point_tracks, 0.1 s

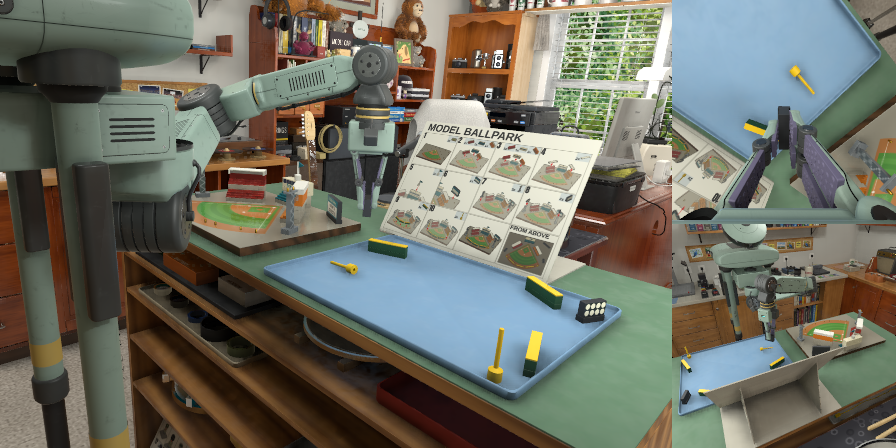R 62 -49 969, -4 96 28, -99 -6 8, 11. Base. Camera 349, 5 -96 -27
0: (370.4, 135.1, 0.936)
1: (374.9, 198.2, 0.968)
2: (358.8, 197.3, 0.970)
base: (0.000, 0.000, 0.000)

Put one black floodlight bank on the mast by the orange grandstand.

0: (344.4, 124.0, 0.966)
1: (347.7, 185.7, 0.996)
2: (334.3, 184.4, 1.002)
